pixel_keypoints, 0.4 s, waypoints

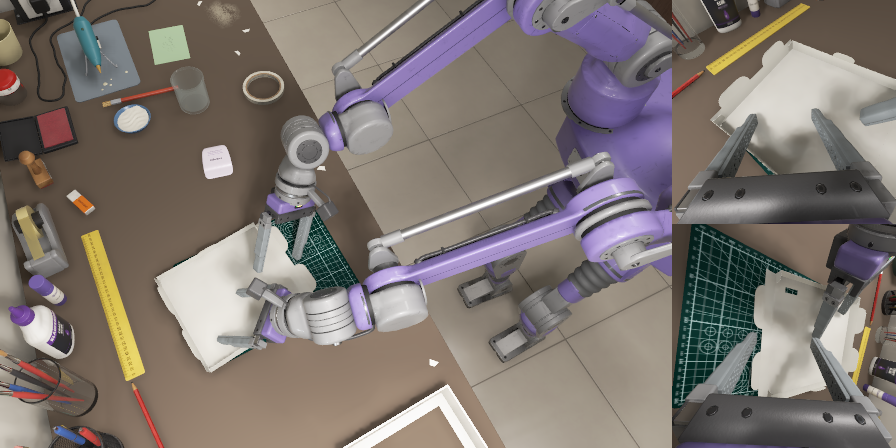R -107 64 955, -23 83 51, -71 21 -67, 80. L -183 165 923, -73 13 67, 28 -84 46, 80. Camera 912, 2 -48 -88

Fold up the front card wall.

R451471500459541500417563500 L440636503408599503387676504
